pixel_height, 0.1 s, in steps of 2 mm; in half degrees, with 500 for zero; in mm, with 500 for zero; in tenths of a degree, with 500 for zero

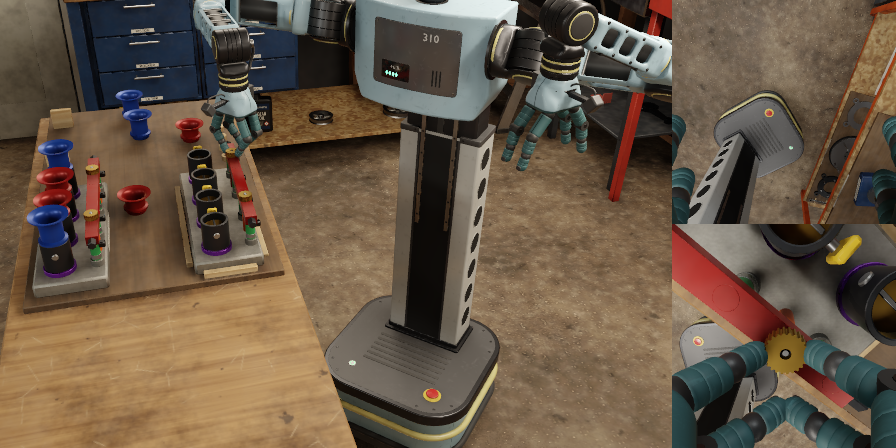R -204 720 1424, 0 100 0, -83 0 56, 18, tips 18 -16 129, 19 18 130, -19 6 126, -19 -4 126. L 354 569 1120, 0 100 0, -87 0 -50, 112, tips 19 66 131, 19 -66 131, -19 -66 131, -19 66 131. Base. Camera 1702, 0 54 84, 100 -1 0

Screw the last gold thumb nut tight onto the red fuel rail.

R240148491500576499485t500519492i500465480m500481489r500518489 L544149566 B500500500
